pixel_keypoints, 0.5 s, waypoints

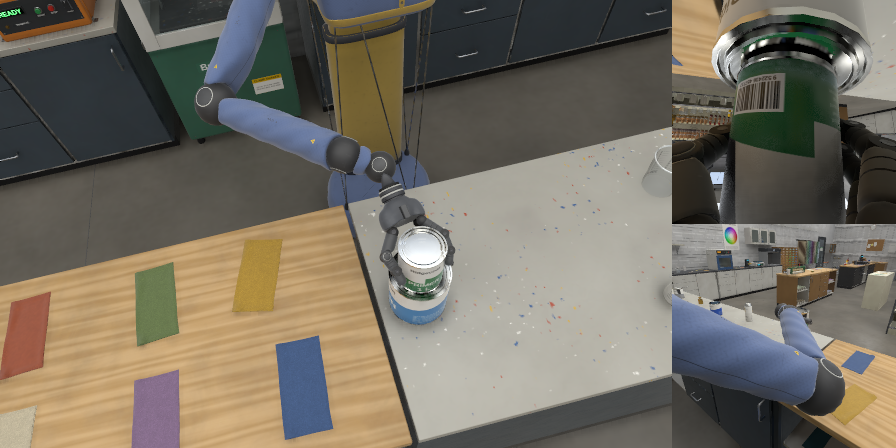R 210 103 1110, 39 92 -9, 92 -38 13, 101, tips 0 -63 176, 15 64 178, -15 57 178. Camera 1210, -9 -56 -83

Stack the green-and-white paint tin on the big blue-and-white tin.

R567494502556583499617543505t500479500i500518500m500524500
